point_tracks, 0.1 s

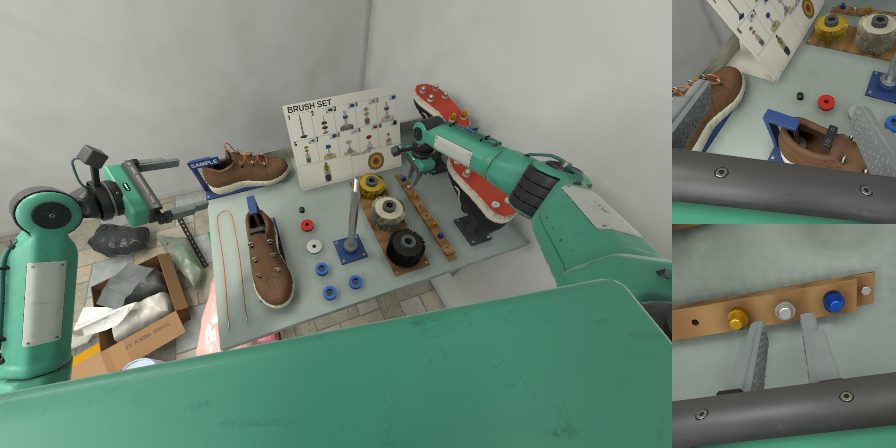R 276 -163 945, 0 54 84, -33 -79 51, 27. L -316 -85 550, 60 -31 73, 61 77 -17, 110. Base. Camera 765, 0 -55 -83
0: (420.0, 152.7, 0.844)
1: (414.1, 182.6, 0.933)
2: (407.9, 173.6, 0.957)
10: (116.7, 196.3, 0.462)
11: (201.9, 206.2, 0.539)
12: (170.3, 160.2, 0.561)
base: (0.000, 0.000, 0.000)

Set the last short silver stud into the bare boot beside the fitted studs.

0: (419.4, 154.6, 0.852)
1: (413.6, 184.1, 0.941)
2: (407.5, 175.1, 0.965)
10: (116.7, 196.4, 0.462)
11: (201.8, 206.2, 0.540)
12: (170.2, 160.2, 0.561)
